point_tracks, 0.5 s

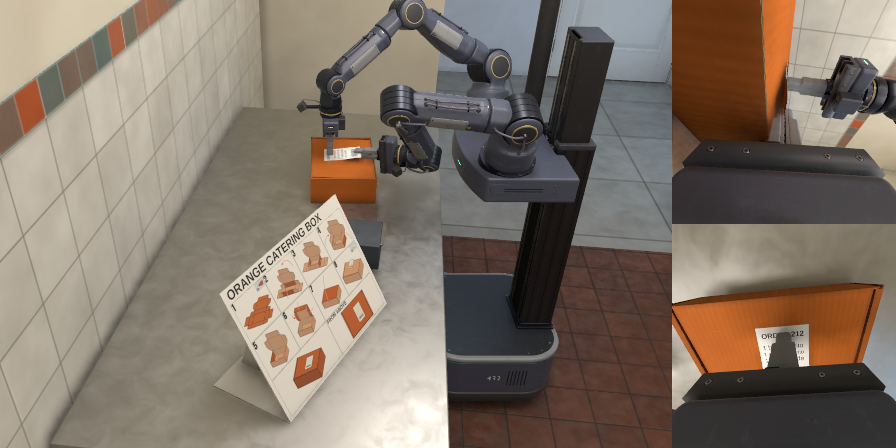R -18 -228 2064, -1 84 55, -2 -55 84, 0. L 71 -224 2067, -94 -11 31, -9 -83 -55, 0. Base. Camera 1046, 2 -83 -55
0: (329.4, 114.0, 1.998)
1: (329.1, 151.2, 2.056)
2: (329.0, 148.3, 2.072)
10: (395.2, 154.2, 2.029)
11: (357.6, 148.4, 2.061)
12: (358.0, 154.2, 2.072)
base: (0.000, 0.000, 0.000)

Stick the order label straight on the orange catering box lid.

0: (329.6, 115.7, 2.001)
1: (329.2, 152.8, 2.059)
2: (329.1, 149.9, 2.075)
10: (395.2, 154.1, 2.029)
11: (357.4, 146.5, 2.058)
12: (358.1, 155.8, 2.075)
